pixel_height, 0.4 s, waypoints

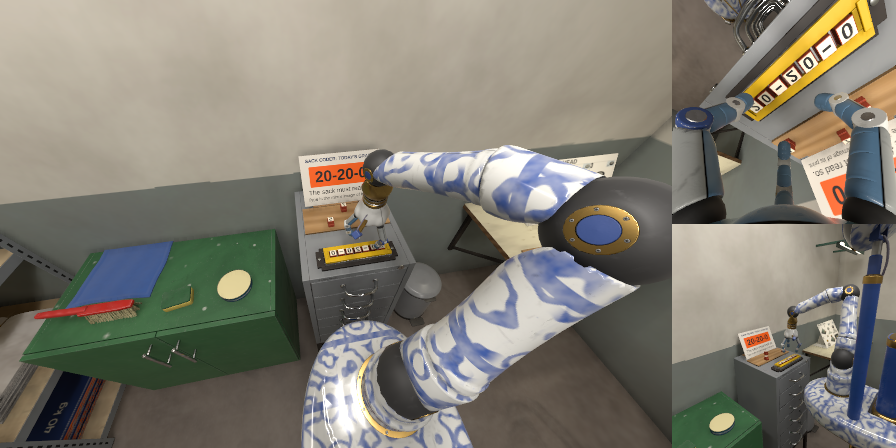R 96 512 433, 1 99 14, -50 -12 86, 77, tips 0 -47 147, 40 23 146, -40 24 146. Base. Head -10 48. Camera 604, 0 74 67, 100 0 0

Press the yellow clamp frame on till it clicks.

R385223111527432477503t500500500i501501500m499501500 B500500500
